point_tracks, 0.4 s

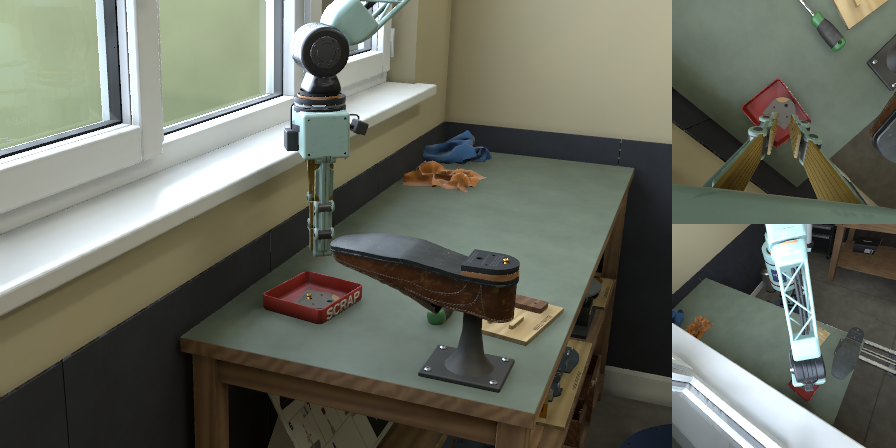R -28 29 1592, 0 95 31, 22 30 -93, 24. Base. Camera 1429, 2 -95 -31
0: (319.2, 174.5, 1.555)
1: (317.2, 235.4, 1.612)
2: (322.1, 243.1, 1.571)
base: (0.000, 0.000, 0.000)

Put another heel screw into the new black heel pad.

0: (313.7, 205.1, 1.582)
1: (308.0, 264.1, 1.638)
2: (317.6, 272.0, 1.600)
